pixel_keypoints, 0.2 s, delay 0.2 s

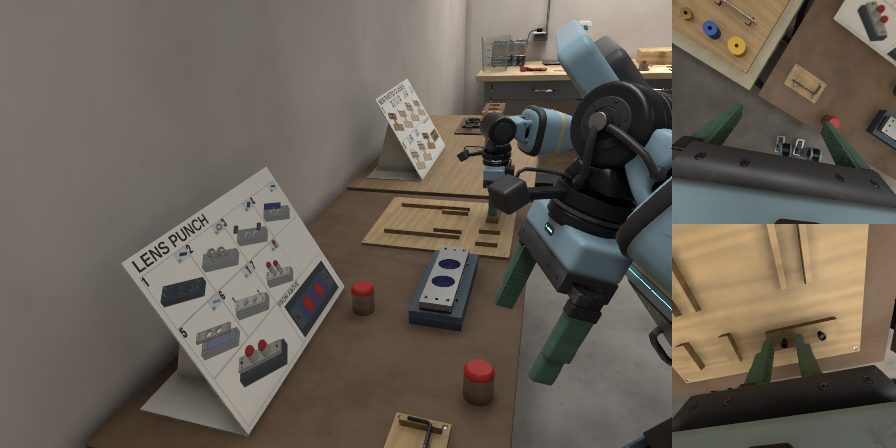R 408 -42 1327, 7 91 40, 36 -40 84, 30. L 186 104 506, -28 87 40, 3 -41 91, 110. Base. Camera 556, -7 -91 -40

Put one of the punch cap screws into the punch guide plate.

R658408500655477510656472491 L742497500 B500500500
